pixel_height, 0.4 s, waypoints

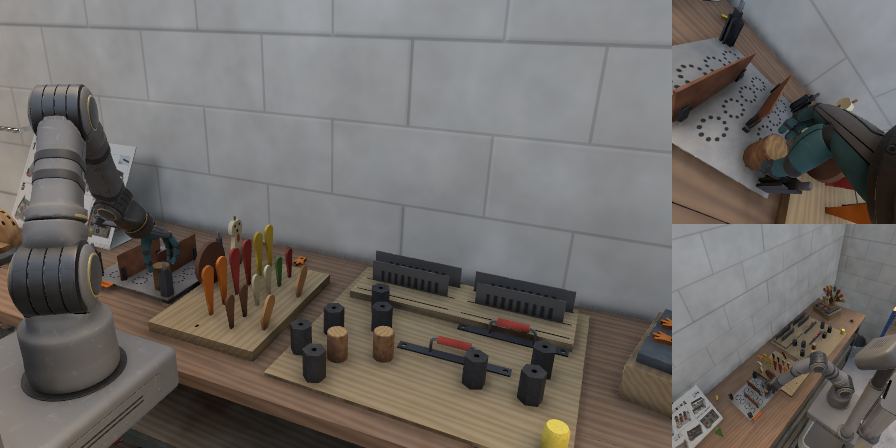R -412 579 1174, 2 100 -2, 54 0 84, 45, tips 13 11 105, 18 68 106, 3 67 105. Base. Camera 657, 0 38 93, 100 -1 0

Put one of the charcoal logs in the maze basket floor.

R163227166500518500506t499497500i500503500m501503500 B500500500
